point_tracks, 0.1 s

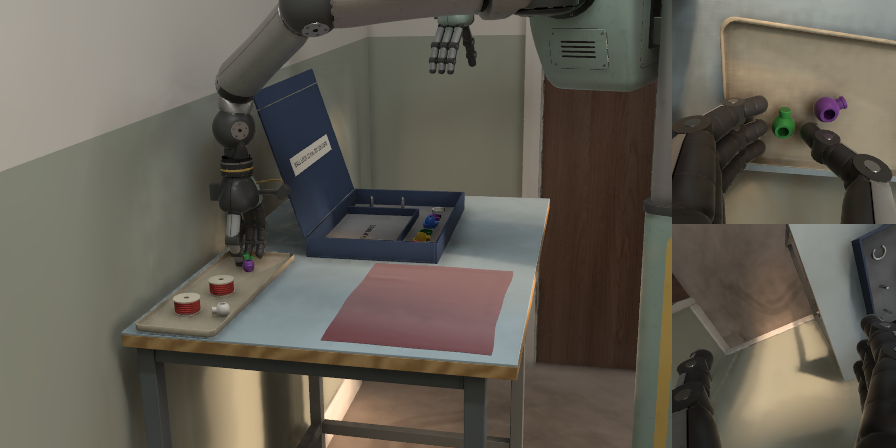R 282 -374 2102, 4 96 28, -58 25 -78, 126, tips 0 -75 145, 23 74 147, 0 74 147, -23 74 147. L -171 53 1665, 4 96 27, -23 28 -93, 28, tips 0 24 144, 23 -23 146, 0 -22 147, -23 -24 146. Base. Camera 535, -4 -96 -28
0: (456.3, 9.5, 2.069)
1: (470.8, 59.1, 2.159)
2: (440.8, 65.9, 2.045)
3: (0.000, -0.075, 0.145)
4: (0.023, 0.074, 0.147)
5: (0.000, 0.074, 0.147)
6: (-0.023, 0.074, 0.147)
10: (237.6, 188.6, 1.633)
11: (238.0, 255.9, 1.643)
12: (246.7, 247.9, 1.688)
13: (0.000, 0.024, 0.144)
14: (0.023, -0.023, 0.146)
15: (0.000, -0.022, 0.147)
16: (-0.023, -0.024, 0.146)
base: (0.000, 0.000, 0.000)

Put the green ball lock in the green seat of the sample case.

0: (456.4, 9.5, 2.069)
1: (470.9, 59.1, 2.159)
2: (440.9, 65.8, 2.045)
10: (237.7, 190.7, 1.633)
11: (239.0, 257.0, 1.648)
12: (245.8, 250.6, 1.684)
13: (0.000, 0.018, 0.144)
14: (0.023, -0.016, 0.146)
15: (0.000, -0.015, 0.147)
16: (-0.023, -0.017, 0.147)
